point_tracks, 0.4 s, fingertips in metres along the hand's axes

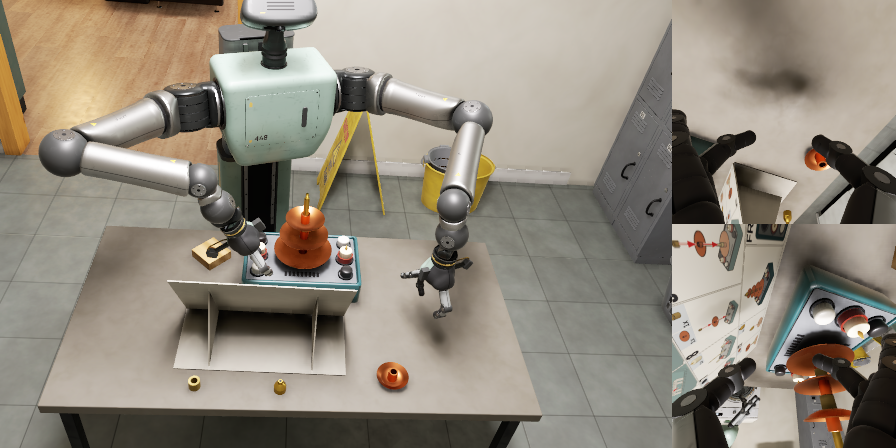R -183 94 1515, 35 57 75, -42 -62 67, 62, tips 0 -41 139, 23 102 129, 0 39 141, -23 100 131. L 237 203 1532, -13 77 62, 38 62 -69, 61, tips 0 40 137, 23 -102 129, 0 -38 139, -23 -102 130. Base. Camera 1245, 9 -76 -65
0: (240.4, 233.8, 1.425)
1: (268.1, 271.2, 1.487)
2: (257.1, 249.6, 1.542)
3 thumb: (0.000, -0.041, 0.139)
4 index: (0.023, 0.102, 0.129)
5 middle: (0.000, 0.039, 0.141)
6 ring: (-0.023, 0.100, 0.131)
10: (439.2, 268.6, 1.457)
11: (435.7, 314.1, 1.504)
12: (420.4, 291.6, 1.559)
13 thumb: (0.000, 0.040, 0.137)
14 index: (0.023, -0.102, 0.129)
15 middle: (0.000, -0.038, 0.139)
16 ring: (-0.023, -0.102, 0.130)
base: (0.000, 0.000, 0.000)

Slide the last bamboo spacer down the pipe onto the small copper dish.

0: (243.9, 228.0, 1.348)
1: (272.4, 267.0, 1.413)
2: (250.3, 251.7, 1.461)
3 thumb: (0.000, -0.040, 0.138)
6 ring: (-0.023, 0.103, 0.128)
10: (430.3, 299.1, 1.416)
11: (417.3, 347.8, 1.444)
12: (398.7, 324.4, 1.496)
14 index: (0.023, -0.102, 0.130)
16 ring: (-0.023, -0.103, 0.130)
